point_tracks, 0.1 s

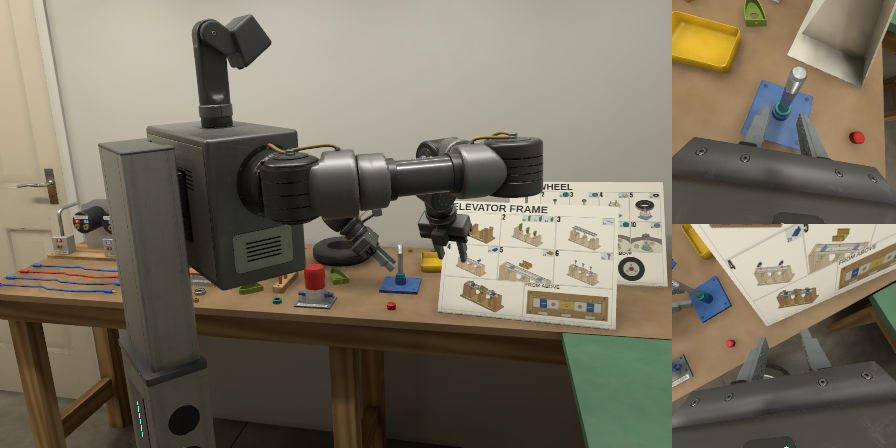R 277 73 1395, 30 71 64, 85 10 -52, 45. L 158 116 1696, 73 67 8, -15 27 -95, 38. Base. Camera 1444, -5 -96 -27
0: (441.9, 218.0, 1.318)
1: (438.4, 252.0, 1.412)
2: (464.5, 255.6, 1.378)
10: (359.4, 235.1, 1.687)
11: (389.0, 266.3, 1.668)
12: (390.3, 259.6, 1.723)
base: (0.000, 0.000, 0.000)

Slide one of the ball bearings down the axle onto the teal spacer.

0: (441.8, 218.0, 1.318)
1: (438.4, 252.0, 1.412)
2: (464.5, 255.6, 1.378)
10: (349.5, 226.5, 1.683)
11: (379.3, 257.6, 1.666)
12: (380.5, 251.1, 1.721)
